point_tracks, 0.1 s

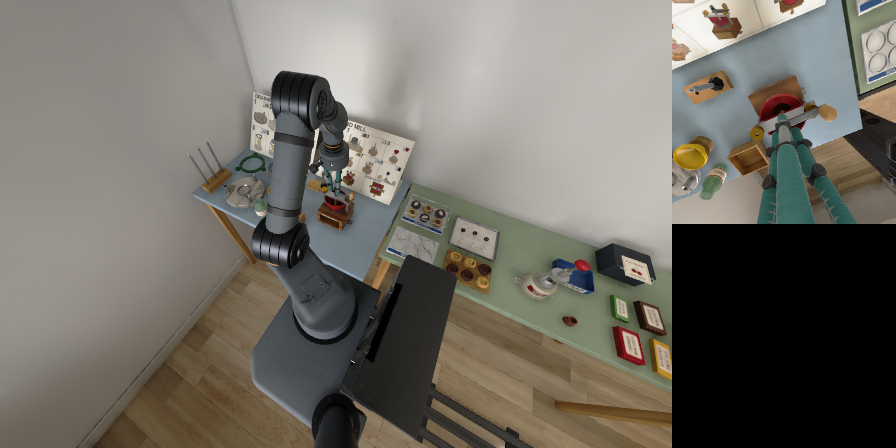R -1 -142 891, 3 54 84, 99 10 -11, 21. Camera 846, 0 -56 -83
0: (333.6, 164.5, 0.790)
1: (329.7, 187.0, 0.893)
2: (339.9, 187.9, 0.889)

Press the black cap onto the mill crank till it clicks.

0: (333.6, 164.5, 0.790)
1: (328.9, 186.9, 0.893)
2: (340.7, 187.9, 0.888)
